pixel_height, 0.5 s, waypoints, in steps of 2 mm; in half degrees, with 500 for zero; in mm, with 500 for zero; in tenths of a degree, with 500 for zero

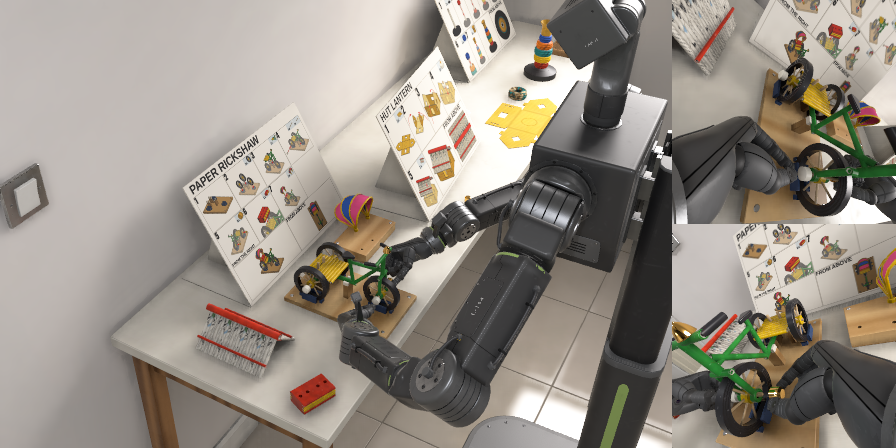R 114 1149 1317, -38 42 -83, -84 21 49, 4, tips 13 27 104, 13 51 105, 6 38 54, -8 35 48, -18 35 44. L 65 1151 1230, 58 22 78, 74 -54 -40, 0, tips 12 -35 104, 14 -44 106, 6 -37 57, -8 -35 51, -18 -34 46. Base. Camera 1984, 0 60 80, 100 0 0

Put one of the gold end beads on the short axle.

R386283417499500501496t501507498i501492497m500500500r500500500l500500500 L371304417500499500501t501496499i500503499m500500500r500500500l500500500 B500500500
